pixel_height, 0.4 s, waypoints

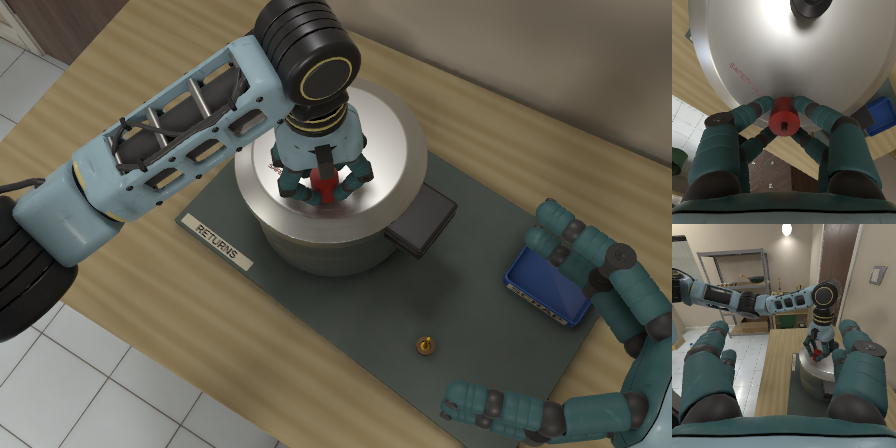R 93 371 98, -86 7 51, 51 4 86, 112, tips 19 -66 131, 19 66 131, -19 66 131, -19 -66 131. L -41 595 313, 0 100 0, 98 0 19, 19, tips 19 16 131, 19 -18 132, -19 -14 130, -19 14 130. Base. Camera 807, -4 92 40, 100 5 0

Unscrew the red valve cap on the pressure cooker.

R509311436500500500500 L323179212500500500491t499497500i500506500m500505500r500493501 B500500500
